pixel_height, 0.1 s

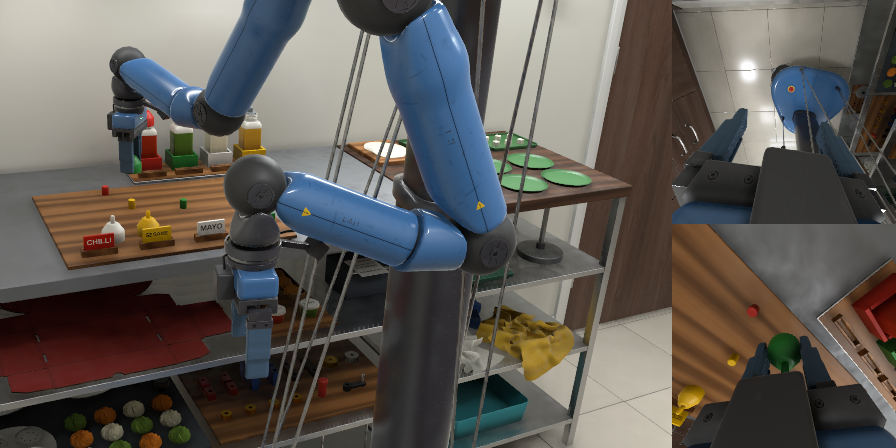R -417 600 1753, 0 100 0, 9 0 100, 42. L -74 559 932, 0 100 0, -27 0 96, 94. Base. Camera 673, 3 38 93, 100 -7 0

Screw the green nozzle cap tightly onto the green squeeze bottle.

R136137124500467500496 L248346114 B500500500
